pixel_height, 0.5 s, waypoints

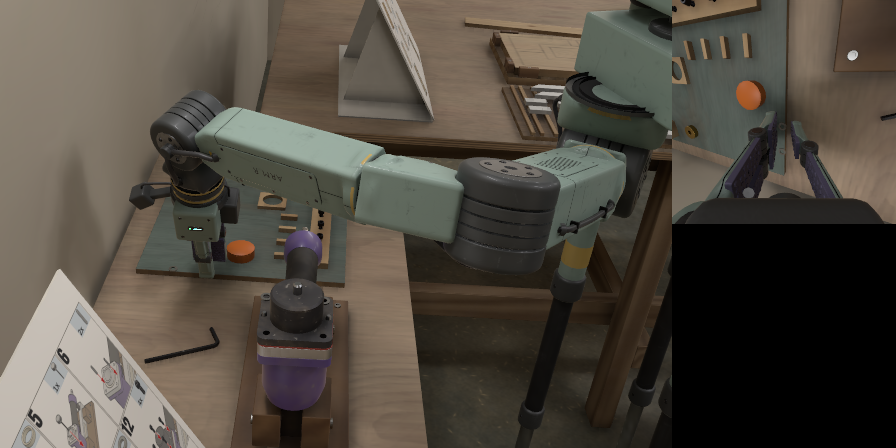R -134 627 915, 1 94 34, -2 34 -94, 17. Camera 666, 3 52 85, 100 -6 0

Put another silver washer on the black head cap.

R208266021500500501500
